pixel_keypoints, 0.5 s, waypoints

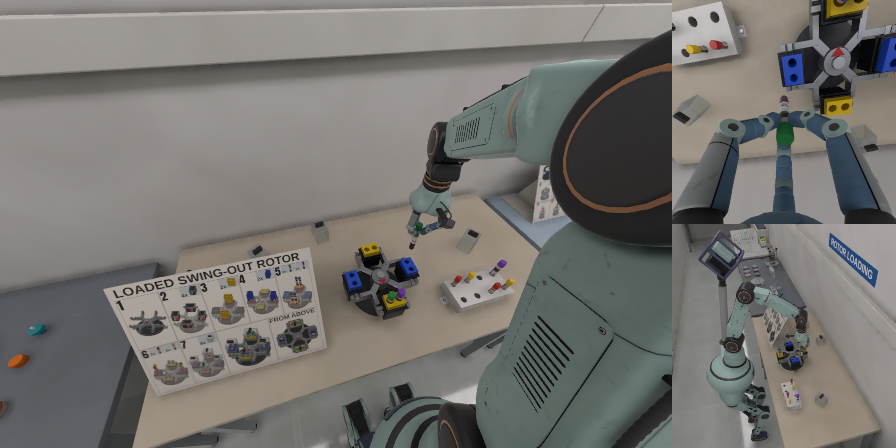R 227 14 617, 1 69 73, -92 -28 28, 11, tips 0 -12 146, 12 7 146, -12 7 146. Base. Camera 683, 0 -69 -73

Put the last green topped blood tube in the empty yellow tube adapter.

R549449527546501525539497520t500505498i492496496m508495495 B500500500
